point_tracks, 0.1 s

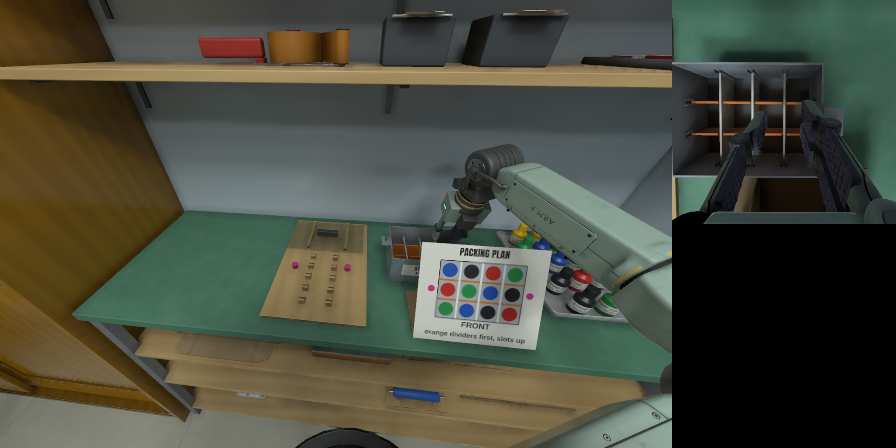R 297 30 635, 4 56 83, 99 7 -9, 36. Base. Camera 527, 0 -80 -60
0: (463.4, 206.9, 0.536)
1: (434.1, 233.3, 0.638)
2: (455.7, 234.7, 0.633)
base: (0.000, 0.000, 0.000)

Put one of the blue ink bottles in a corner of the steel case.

0: (463.5, 203.9, 0.530)
1: (433.6, 233.1, 0.628)
2: (456.6, 234.8, 0.623)
